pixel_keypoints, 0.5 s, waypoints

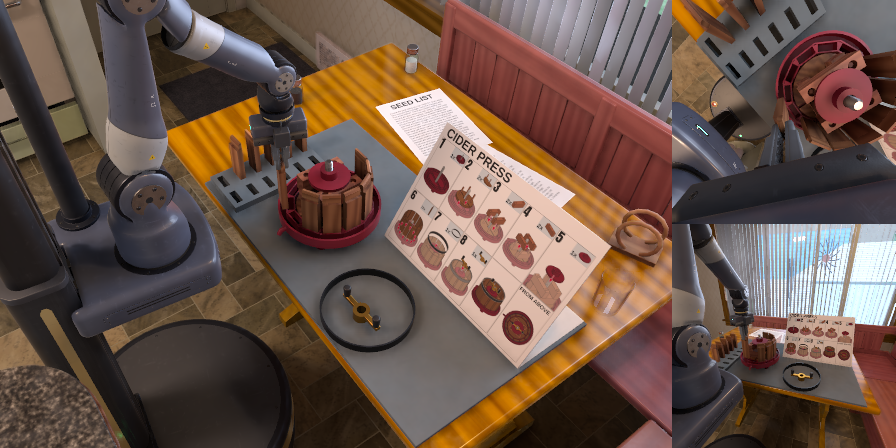R -117 -133 1359, 0 68 73, 97 -19 18, 7. Base. Camera 1862, 0 -68 -73

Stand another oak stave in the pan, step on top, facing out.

R454358497454426496462421498 B500500500
